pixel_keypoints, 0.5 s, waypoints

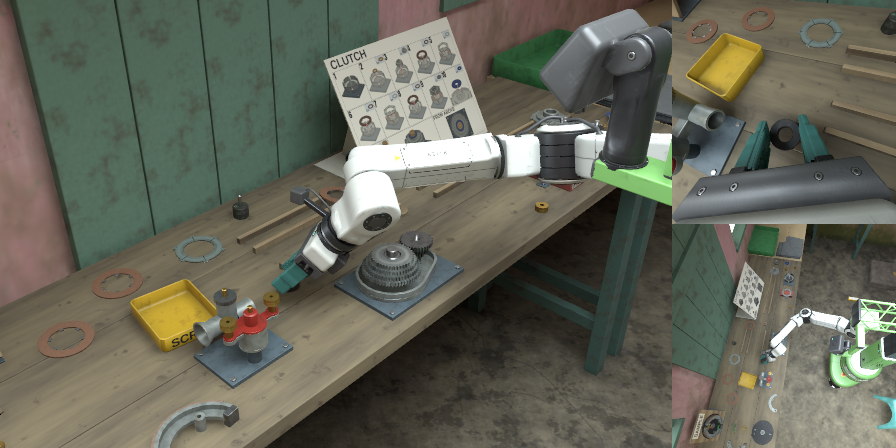R -85 89 1281, -63 54 56, 27 -52 81, 40. Base. Camera 1625, -2 -85 -53

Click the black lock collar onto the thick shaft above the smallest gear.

R581448496529522495534498490 B500500500
